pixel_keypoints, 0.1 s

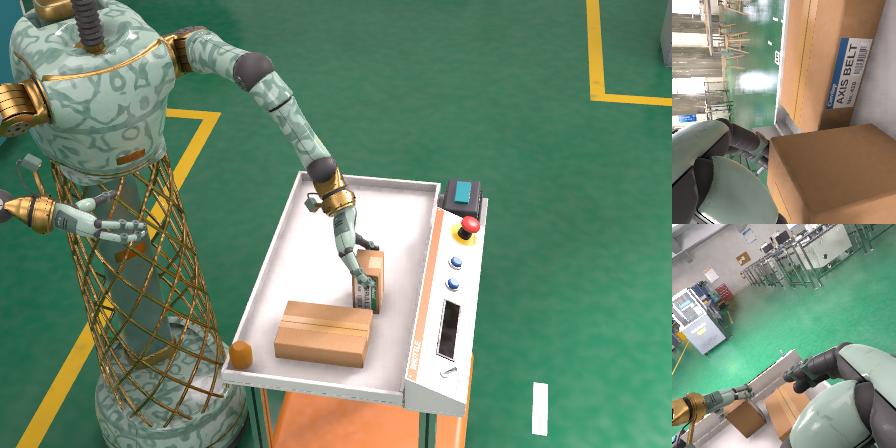R -352 -22 1469, 74 -23 63, 62 58 -53, 81, tips 13 -10 103, 18 89 104, 3 90 105. L 64 77 1619, 67 64 38, 18 -63 75, 81, tips 13 10 103, 18 -89 104, 3 -89 105. Camera 1954, -4 -77 -64

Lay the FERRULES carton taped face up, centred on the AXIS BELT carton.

R224504500276454500306505500 L489498500i500500500
